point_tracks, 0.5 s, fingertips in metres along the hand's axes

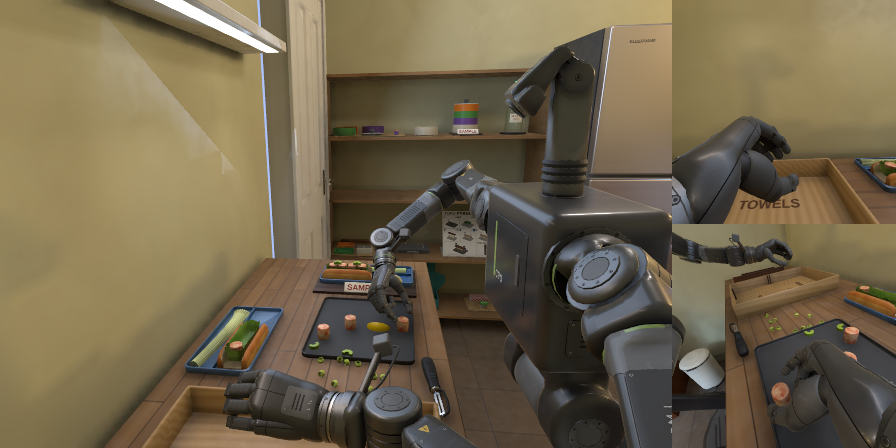R 166 226 1061, 50 81 -31, -73 19 -66, 29, tips 15 17 124, 15 77 125, 6 44 74, -10 41 66, -22 39 60. L -117 254 611, -54 41 74, 81 50 31, 29, tips 15 -25 125, 21 -69 126, 4 -69 125, -12 -70 121, -27 -72 109. Base. Camera 1404, -2 -97 -26
0: (375.4, 271.9, 1.099)
1: (406.2, 308.8, 1.077)
2: (394.2, 315.2, 1.045)
3 thumb: (0.015, 0.017, 0.124)
4 index: (0.015, 0.077, 0.125)
5 middle: (0.006, 0.044, 0.074)
6 ring: (-0.010, 0.041, 0.066)
7 little: (-0.022, 0.039, 0.060)
10: (293.1, 387.3, 0.522)
11: (269.3, 403.0, 0.619)
12: (240.1, 390.5, 0.603)
13 thumb: (0.015, -0.025, 0.125)
14 index: (0.021, -0.069, 0.126)
15 middle: (0.004, -0.069, 0.125)
16 ring: (-0.012, -0.070, 0.121)
17 little: (-0.027, -0.072, 0.109)
base: (0.000, 0.000, 0.000)

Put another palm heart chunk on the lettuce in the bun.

0: (375.5, 277.1, 1.101)
1: (406.3, 313.9, 1.079)
2: (394.9, 320.2, 1.048)
3 thumb: (0.015, 0.020, 0.124)
4 index: (0.015, 0.075, 0.125)
5 middle: (0.006, 0.044, 0.073)
6 ring: (-0.010, 0.041, 0.065)
7 little: (-0.021, 0.039, 0.060)
10: (293.0, 387.2, 0.523)
11: (269.3, 402.9, 0.619)
12: (240.0, 390.4, 0.603)
14 index: (0.021, -0.069, 0.125)
15 middle: (0.004, -0.068, 0.125)
16 ring: (-0.012, -0.069, 0.121)
